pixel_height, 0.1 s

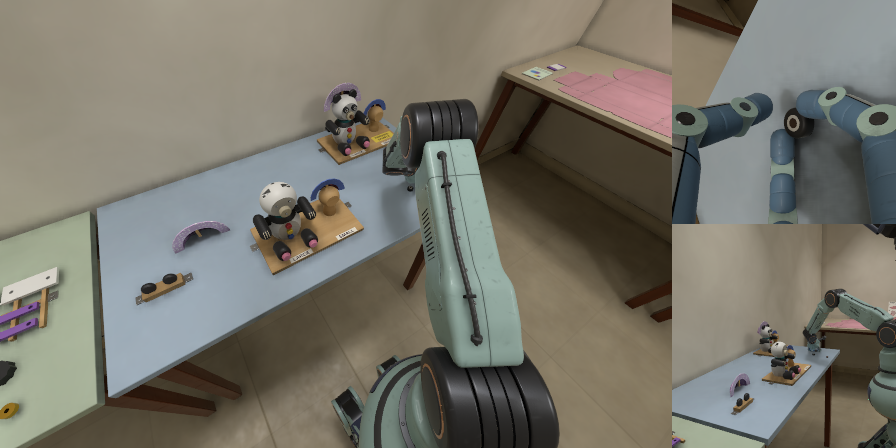R 336 652 737, 65 61 45, -49 79 -36, 21, tips 0 -18 146, 17 8 146, -18 9 146. Base. Head -31 52. Camera 675, 0 79 62, 100 0 0

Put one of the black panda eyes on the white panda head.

R428172030500500500497t500500500i497500500m503500499 B500500500 E500500
